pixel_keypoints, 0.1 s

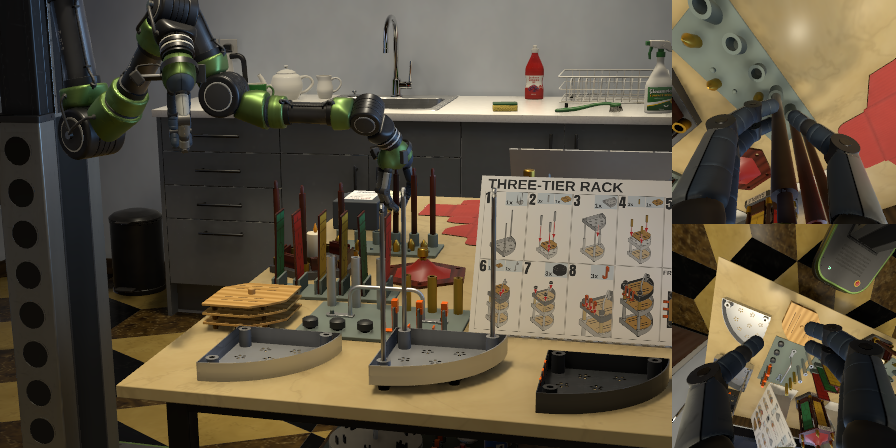R -270 -146 1896, 2 98 22, -22 -21 95, 45, tips 0 -31 145, 12 31 147, -12 31 147. L 147 -49 2561, 7 97 25, 84 -19 50, 10, tips 0 13 146, 12 -14 147, -12 -15 147. Base. Camera 639, -2 -97 -22

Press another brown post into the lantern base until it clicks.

R343273500349379499345371501t500500500i500500499m500500499 L558395500564468499557471501t500493496i500506497m500506497 B500500500
